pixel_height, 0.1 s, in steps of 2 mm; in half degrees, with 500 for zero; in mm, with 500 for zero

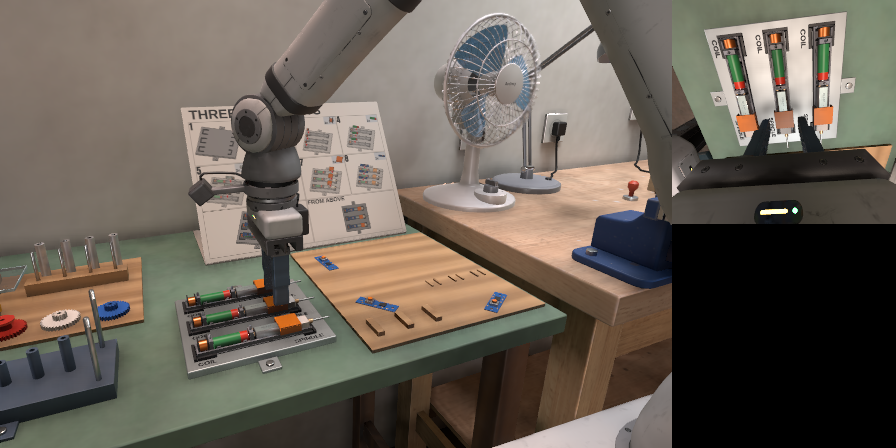R -83 284 546, 0 100 0, -38 0 92, 39. Camera 1172, 0 33 94, 100 0 0

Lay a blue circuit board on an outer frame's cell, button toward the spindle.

R296279448500520500487
